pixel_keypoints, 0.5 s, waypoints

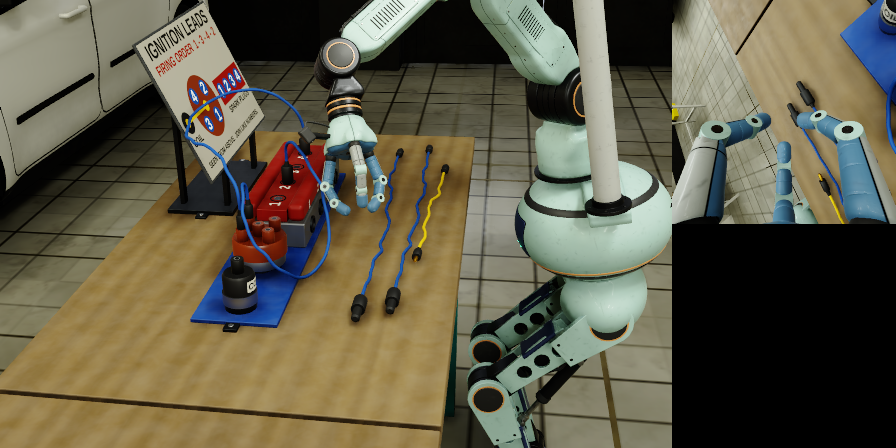R 39 -34 1495, 15 97 -21, -12 23 97, 36, tips 0 -26 146, 22 13 146, -23 13 146. Base. Camera 770, -3 -91 -42

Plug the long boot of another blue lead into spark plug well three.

R525455534524541520525561520t500500500i500500500m499499500
